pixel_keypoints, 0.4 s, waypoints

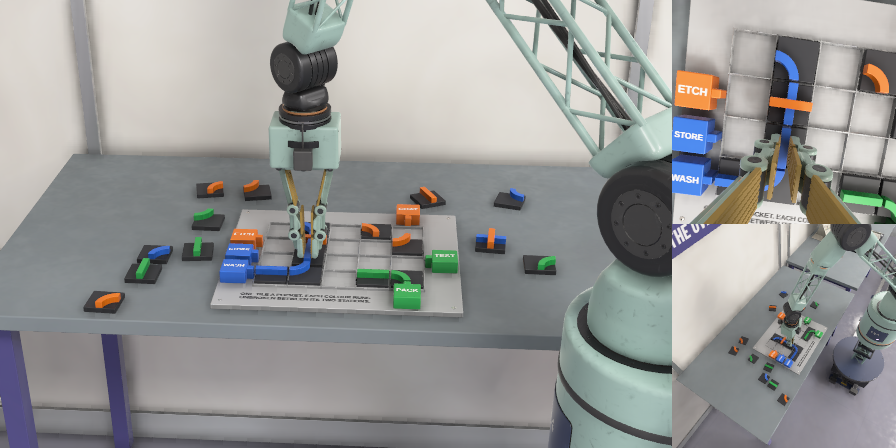R -51 35 1868, 1 89 45, 100 2 -6, 11. Base. Camera 926, 0 -89 -45

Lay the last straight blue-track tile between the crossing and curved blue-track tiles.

R471441501459530501484531501 B500500500
